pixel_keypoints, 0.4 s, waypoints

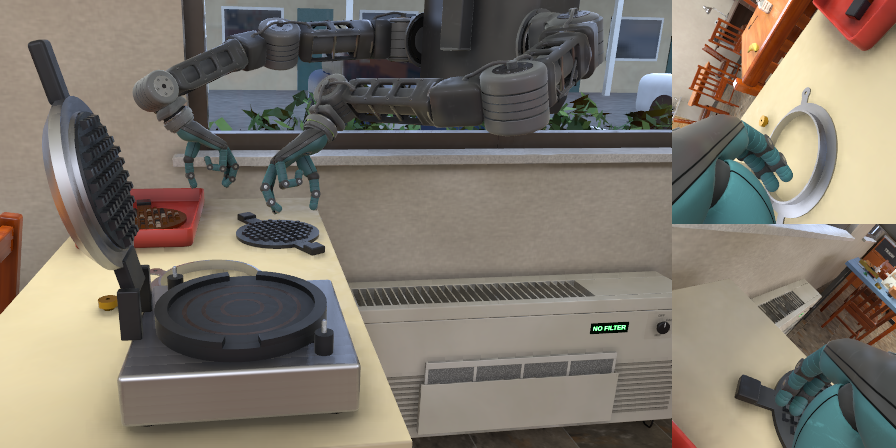R -278 -93 1328, -1 97 24, 94 -8 35, 54, tips 15 12 124, 24 81 125, 6 82 125, -10 40 66. L -76 -36 1110, 12 99 -11, 94 -8 34, 54, tips 15 -12 124, 24 -82 125, 7 -82 126, -10 -40 66. Base. Camera 1261, 2 -96 -29

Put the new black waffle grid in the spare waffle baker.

R407389551394469543425462557t500499500i500500500m500500500r500500499 L460418564490501579458511562t500500501i500500500m500500500r500500500 B500500500
